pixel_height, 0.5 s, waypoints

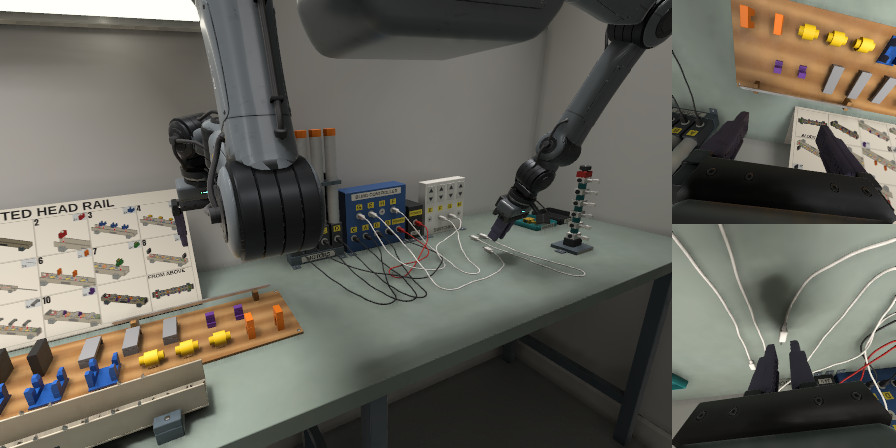R 459 364 950, -22 90 37, -86 0 -51, 20. L -274 226 673, -10 97 23, -91 0 -42, 94. Base. Camera 428, -2 31 95, 100 5 0

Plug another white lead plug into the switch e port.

R490245023500537500500 L210232203
